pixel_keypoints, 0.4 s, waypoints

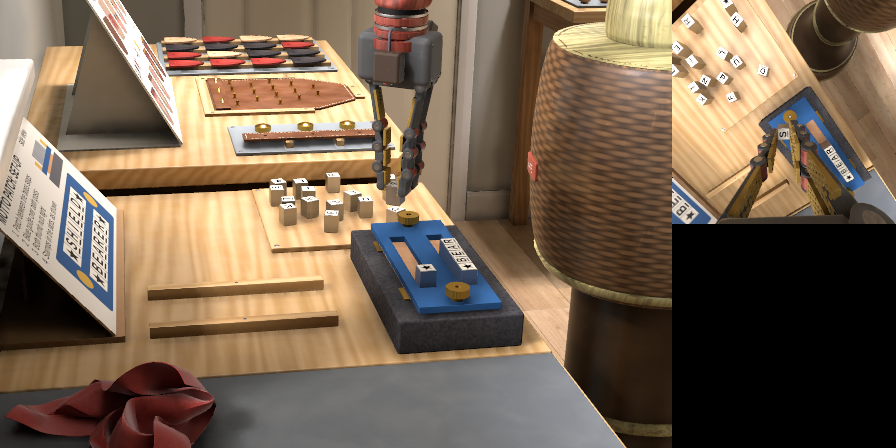R 74 -61 1384, -1 93 37, 92 16 -37, 18. Camera 555, 1 -93 -36

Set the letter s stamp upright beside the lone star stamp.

R585327417566478413594478425
